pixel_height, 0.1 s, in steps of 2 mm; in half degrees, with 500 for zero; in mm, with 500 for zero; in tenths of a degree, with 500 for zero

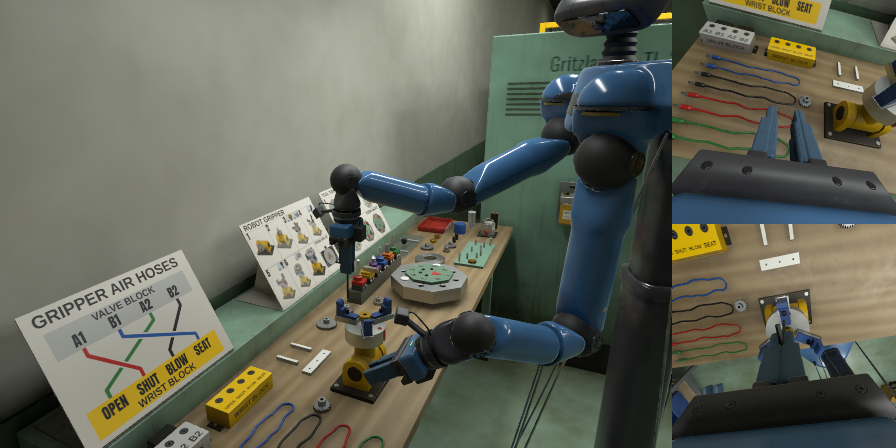R 17 432 1049, -1 100 1, 46 0 89, 4. L 62 543 774, -74 57 35, 43 0 90, 20. Base. Camera 1542, -1 29 96, 100 3 0

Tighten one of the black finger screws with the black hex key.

R346267555500500500496 L373371500 B500500500
